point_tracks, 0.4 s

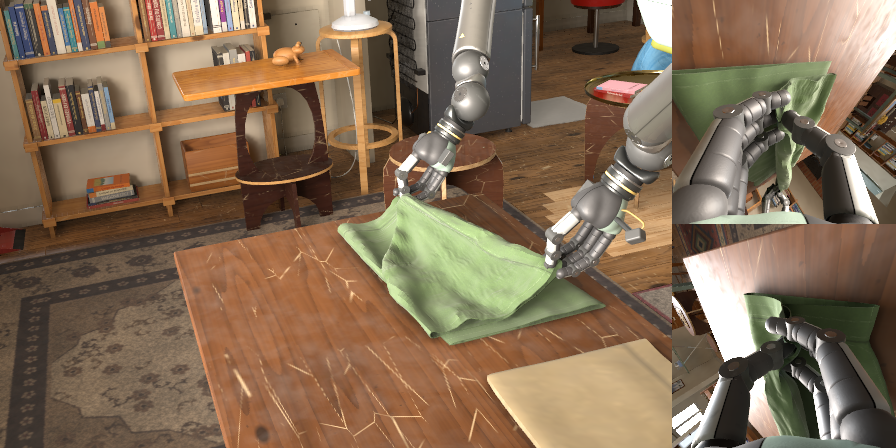R 140 -56 1702, -56 81 17, 78 44 45, 0, tips 0 2 140, 23 -8 140, 0 17 149, -23 -6 141. L 354 60 1334, -55 77 32, -78 -33 -54, 0, tips 0 6 143, 23 -3 145, 0 -12 147, -23 -5 146. Base. Camera 1509, -8 -91 -41
0: (436.9, 147.4, 1.681)
1: (399.4, 193.4, 1.697)
2: (406.7, 197.9, 1.706)
3: (0.000, 0.002, 0.140)
4: (0.023, -0.008, 0.140)
5: (0.000, 0.017, 0.149)
6: (-0.023, -0.006, 0.141)
10: (603.1, 202.3, 1.295)
11: (550.4, 258.3, 1.328)
12: (558.4, 262.1, 1.339)
13: (0.000, 0.006, 0.143)
14: (0.023, -0.003, 0.145)
15: (0.000, -0.012, 0.147)
16: (-0.023, -0.005, 0.146)
base: (0.000, 0.000, 0.000)

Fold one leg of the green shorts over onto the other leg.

0: (446.5, 153.8, 1.695)
1: (407.0, 197.5, 1.708)
2: (413.8, 202.4, 1.717)
3: (0.000, 0.020, 0.128)
4: (0.023, -0.007, 0.140)
5: (0.000, -0.010, 0.138)
6: (-0.023, -0.009, 0.140)
10: (611.5, 208.6, 1.301)
11: (557.3, 263.0, 1.334)
12: (564.9, 267.0, 1.345)
13: (0.000, 0.001, 0.141)
15: (0.000, -0.004, 0.144)
16: (-0.023, -0.004, 0.144)
